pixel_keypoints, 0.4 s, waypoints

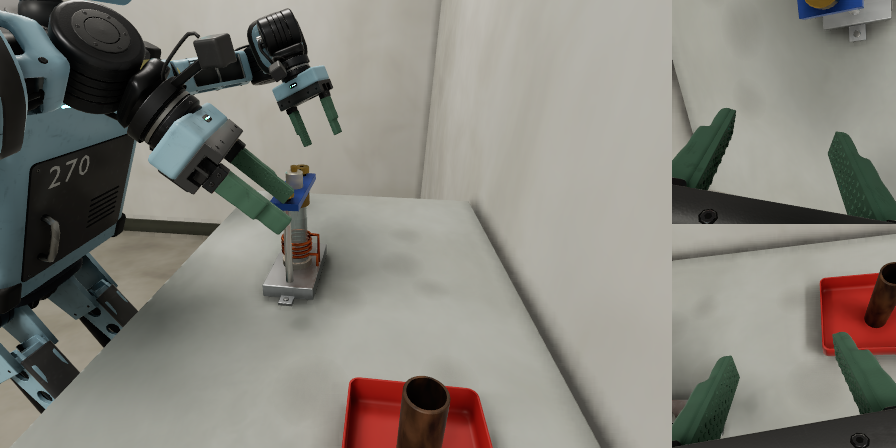R -61 -21 407, 73 59 33, 7 43 -90, 70. L -32 -186 793, 38 90 23, -79 18 58, 70. Base. Camera 1251, 1 -91 -42

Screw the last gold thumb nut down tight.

R345355501 L461283546472375505508344568 B500500500
